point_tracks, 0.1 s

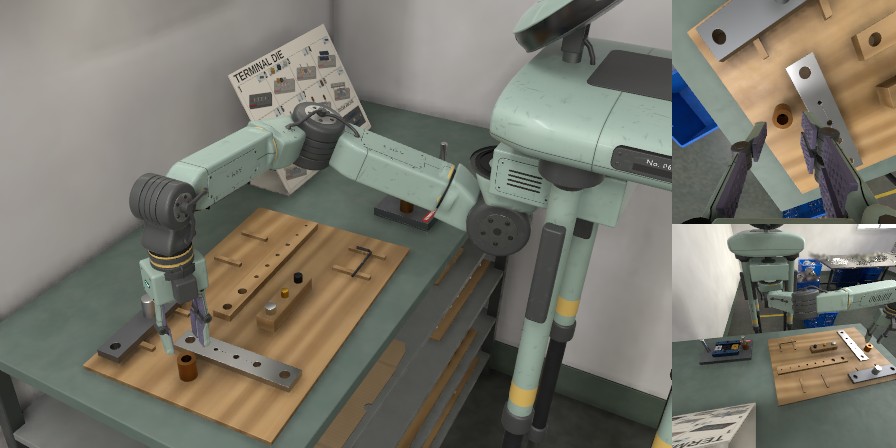R -237 175 1138, 0 84 54, 83 -30 47, 41. Base. Camera 1707, 1 -84 -54
0: (173.6, 273.4, 1.073)
1: (164.9, 342.6, 1.124)
2: (201.1, 328.0, 1.152)
base: (0.000, 0.000, 0.000)

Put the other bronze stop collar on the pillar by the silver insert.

0: (172.7, 282.4, 1.081)
1: (163.4, 350.6, 1.131)
2: (199.4, 336.1, 1.160)
